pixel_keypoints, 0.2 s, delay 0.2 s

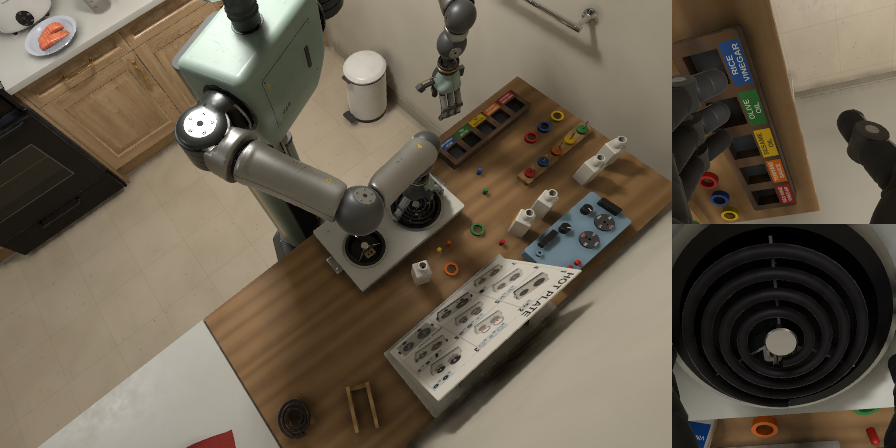R 252 -68 1218, 16 40 90, 78 -61 13, 126, tips 0 -83 141, 23 81 142, 0 82 142, -23 81 142. L 335 -384 1237, 13 39 91, -34 -84 41, 73, tips 0 46 145, 23 -45 147, 0 -45 147, -23 -45 147. Base. Camera 1204, -13 -39 -91

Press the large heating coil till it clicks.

R580433484t500500500i500500500m500499500r500500500 L608277500596301502611337498t500500499i500500500m500500500r500500500 B500500500
